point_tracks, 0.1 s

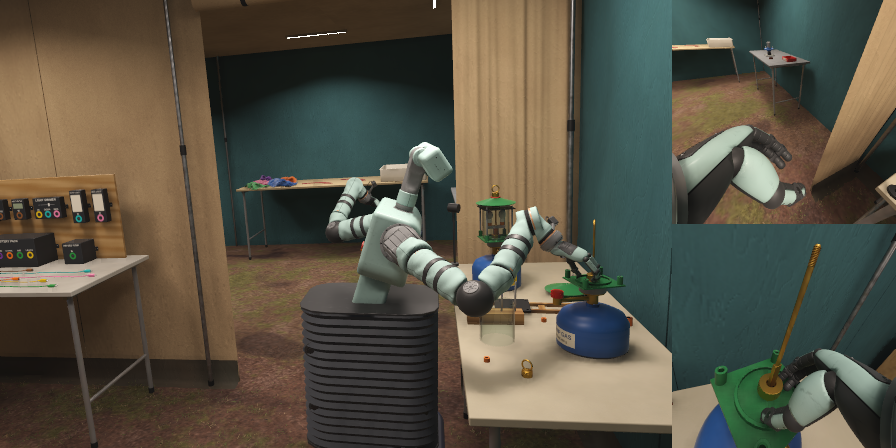R 670 136 1390, 49 80 35, 49 8 -87, 37, tips 13 16 105, 18 68 106, 4 64 106. L 230 -45 2392, 65 74 -17, -26 0 -97, 30, tips 13 -18 104, 18 -61 105, 3 -60 105. Base. Camera 638, -7 -98 -18
0: (570.2, 238.7, 1.348)
1: (575.6, 272.2, 1.414)
2: (594.9, 275.6, 1.365)
3: (0.013, 0.016, 0.105)
4: (0.018, 0.068, 0.106)
5: (0.004, 0.064, 0.106)
10: (367.8, 194.2, 2.413)
11: (384.0, 213.1, 2.368)
12: (385.8, 213.3, 2.417)
13: (0.013, -0.018, 0.104)
14: (0.018, -0.061, 0.105)
15: (0.003, -0.060, 0.105)
base: (0.000, 0.000, 0.000)

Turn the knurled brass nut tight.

0: (572.6, 239.1, 1.333)
1: (578.5, 273.1, 1.398)
2: (596.7, 276.4, 1.353)
3: (0.013, 0.017, 0.105)
4: (0.018, 0.062, 0.105)
5: (0.004, 0.062, 0.105)
10: (367.3, 194.3, 2.414)
11: (383.6, 213.2, 2.369)
12: (385.4, 213.4, 2.418)
14: (0.018, -0.060, 0.105)
15: (0.003, -0.061, 0.105)
